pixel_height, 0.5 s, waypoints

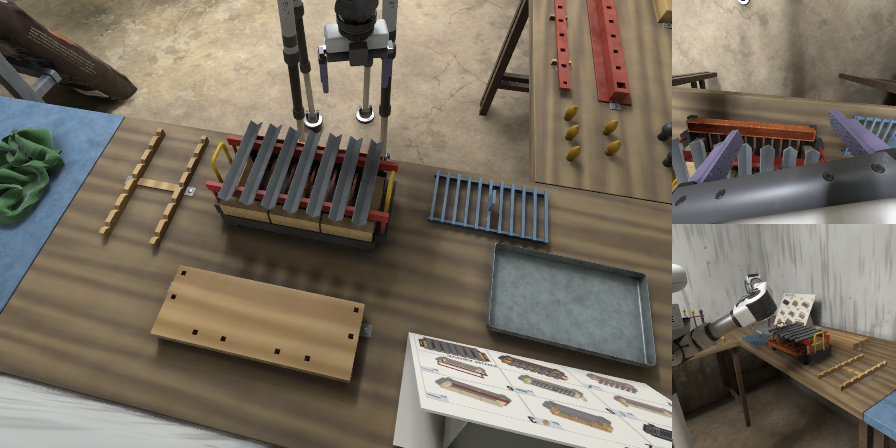R 23 570 634, 0 100 0, 100 0 10, 110. Base. Camera 770, -2 88 48, 100 3 0

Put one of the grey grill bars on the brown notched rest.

R354082200 B565559422
